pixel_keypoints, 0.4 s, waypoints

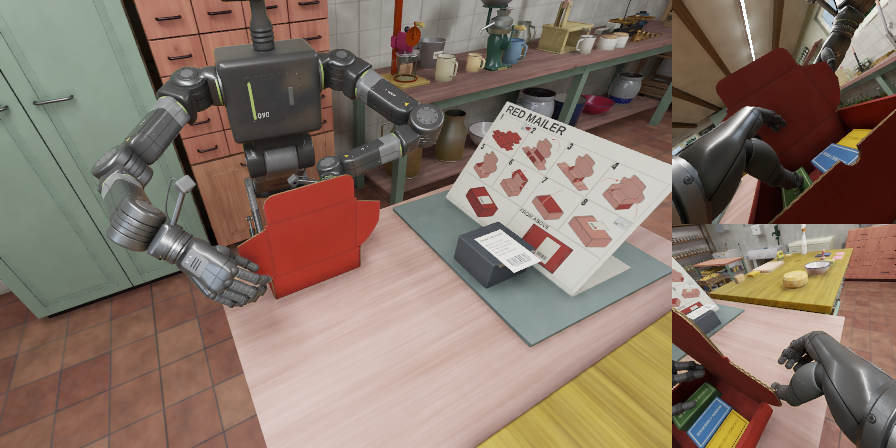R -148 95 649, 59 29 75, 59 49 -65, 30, tips 15 24 125, 21 70 126, 4 70 125, -12 70 121, -28 72 109. L -25 30 804, 3 98 -19, 2 19 98, 83, tips 15 -1 125, 24 -99 125, 6 -98 125, -10 -41 66, -21 -39 60. Base. Camera 1430, -4 -78 -62

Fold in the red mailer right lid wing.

R365528558413542546423560554t500500500i500500500m500499500r500501500l500500500 L487447504489525511487514496t500517495i500501500m500501500r500500500l500500500 B500500500
